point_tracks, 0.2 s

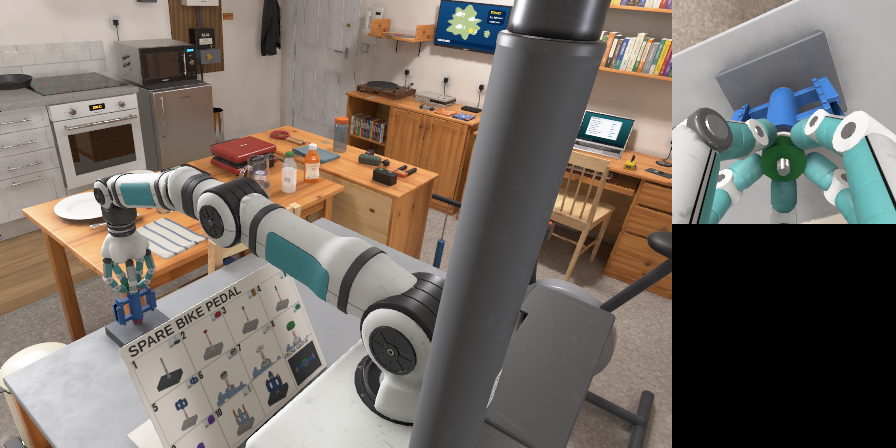R -505 148 1138, -7 88 47, 91 25 -34, 26, tips 0 -22 147, 20 -6 147, 12 17 147, -13 17 146, -20 -7 147. Base. Camera 1721, 7 -88 -47
0: (123.6, 241.0, 1.081)
1: (123.8, 279.9, 1.145)
2: (137.9, 285.5, 1.130)
3: (0.000, -0.022, 0.147)
4: (0.020, -0.006, 0.147)
5: (0.012, 0.017, 0.147)
6: (-0.013, 0.017, 0.146)
7: (-0.020, -0.007, 0.147)
base: (0.000, 0.000, 0.000)

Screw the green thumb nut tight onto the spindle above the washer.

0: (123.5, 241.1, 1.080)
1: (123.3, 279.9, 1.145)
2: (138.2, 285.7, 1.129)
3: (0.000, -0.023, 0.146)
4: (0.020, -0.006, 0.146)
5: (0.011, 0.017, 0.147)
6: (-0.014, 0.018, 0.145)
7: (-0.022, -0.007, 0.146)
